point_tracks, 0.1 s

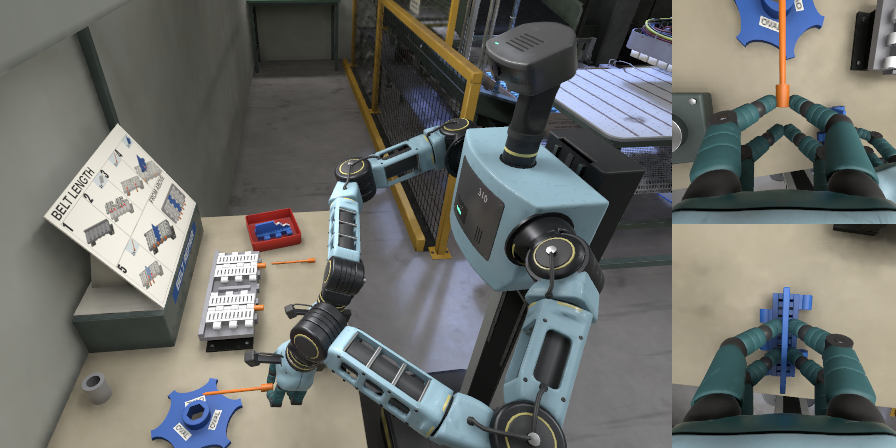R -56 279 928, -32 80 50, -23 -58 78, 1, tips 19 -7 131, 19 10 131, -19 9 131, -19 -9 131. L -103 304 780, -35 64 68, -9 -75 66, 9, tips 19 11 131, 19 -14 131, -19 -6 130, -19 6 130. Base. Camera 816, 1 -80 -60
0: (326.7, 310.3, 0.868)
1: (310.9, 351.7, 0.920)
2: (309.2, 343.9, 0.936)
3: (0.019, -0.007, 0.131)
4: (0.019, 0.010, 0.131)
5: (-0.019, 0.009, 0.131)
6: (-0.019, -0.009, 0.131)
10: (298.7, 358.3, 0.698)
11: (280.1, 377.2, 0.789)
12: (280.2, 392.9, 0.770)
13: (0.019, 0.011, 0.131)
14: (0.019, -0.014, 0.131)
15: (-0.019, -0.006, 0.130)
16: (-0.019, 0.006, 0.130)
base: (0.000, 0.000, 0.000)

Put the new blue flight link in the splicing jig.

0: (326.5, 309.2, 0.866)
1: (310.6, 350.6, 0.918)
2: (309.0, 343.1, 0.934)
3: (0.019, 0.004, 0.126)
4: (0.019, -0.007, 0.123)
5: (-0.019, -0.008, 0.123)
6: (-0.019, 0.005, 0.124)
10: (298.8, 358.2, 0.698)
11: (280.2, 379.6, 0.786)
12: (280.2, 390.3, 0.773)
13: (0.019, 0.006, 0.129)
14: (0.019, -0.005, 0.127)
15: (-0.019, 0.000, 0.127)
16: (-0.019, 0.000, 0.127)
